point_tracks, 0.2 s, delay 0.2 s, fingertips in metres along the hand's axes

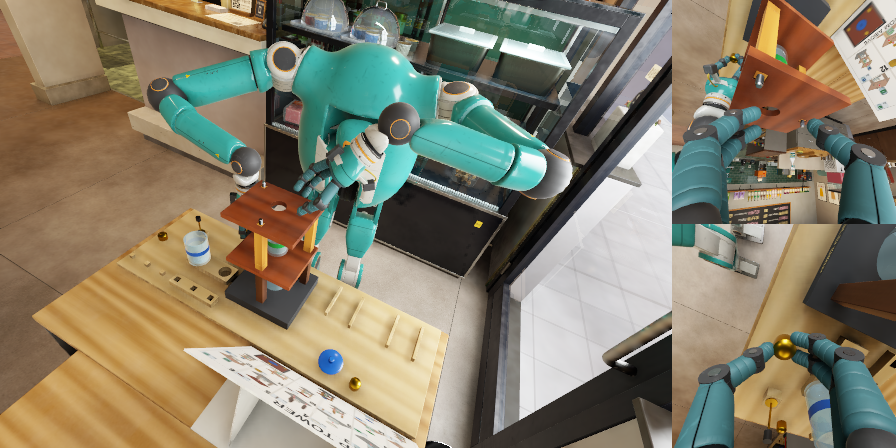R -254 20 914, -15 73 66, 6 68 -73, 16, tips 0 -18 145, 12 15 146, -12 15 146. L -66 -52 638, -75 52 41, 7 68 -73, 51, tips 0 34 145, 12 -33 147, -12 -33 147. Base. Camera 751, 15 -73 -67
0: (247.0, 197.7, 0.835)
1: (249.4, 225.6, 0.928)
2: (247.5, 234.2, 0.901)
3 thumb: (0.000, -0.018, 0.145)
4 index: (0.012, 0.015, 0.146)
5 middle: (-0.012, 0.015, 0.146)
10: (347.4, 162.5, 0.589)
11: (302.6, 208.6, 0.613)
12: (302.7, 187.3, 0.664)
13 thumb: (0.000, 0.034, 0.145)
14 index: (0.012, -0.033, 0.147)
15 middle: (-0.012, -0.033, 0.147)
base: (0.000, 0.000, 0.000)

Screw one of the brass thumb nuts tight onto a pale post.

0: (246.2, 178.2, 0.791)
1: (247.1, 211.0, 0.879)
2: (248.4, 216.1, 0.864)
3 thumb: (0.000, -0.008, 0.141)
4 index: (0.012, 0.007, 0.143)
5 middle: (-0.012, 0.007, 0.143)
10: (347.5, 162.6, 0.589)
11: (302.6, 208.6, 0.613)
12: (302.7, 187.4, 0.664)
15 middle: (-0.012, -0.034, 0.147)
